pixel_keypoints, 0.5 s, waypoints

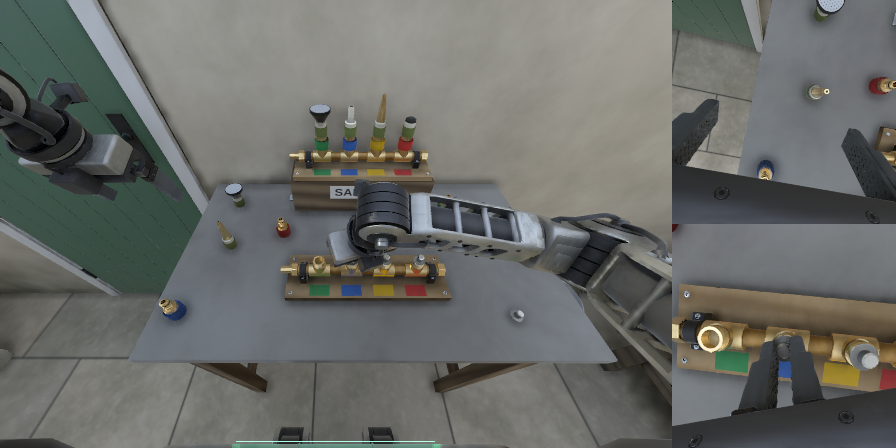R 35 67 473, -10 38 92, 95 -24 20, 12. L -340 -53 408, 0 36 93, 100 0 0, 110. Base. Head 0 49. Camera 496, 0 -66 -75

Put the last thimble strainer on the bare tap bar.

R533515464506551468531540478 B500500500 E500500
